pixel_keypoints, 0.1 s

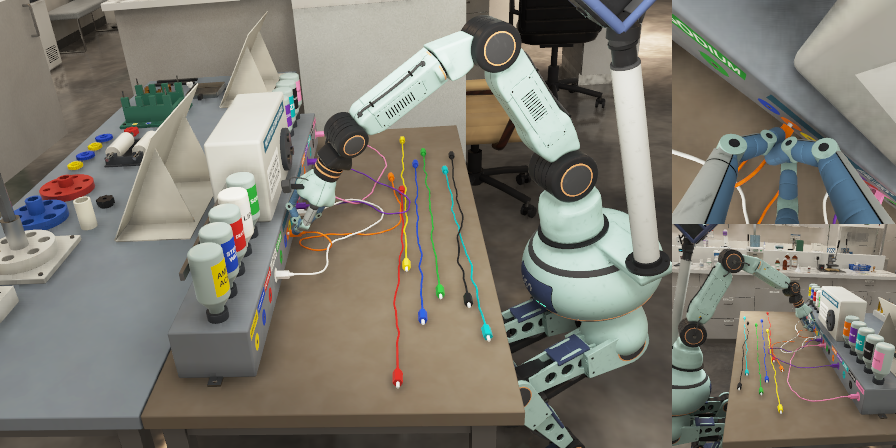R -89 8 1508, -44 76 48, -9 -57 82, 6, tips 0 -7 145, -11 -6 127, -7 11 149. Base. Camera 767, -9 -88 -47

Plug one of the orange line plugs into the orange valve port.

R482442500460508502460501498t500511494i500500500m509487493 B500500500
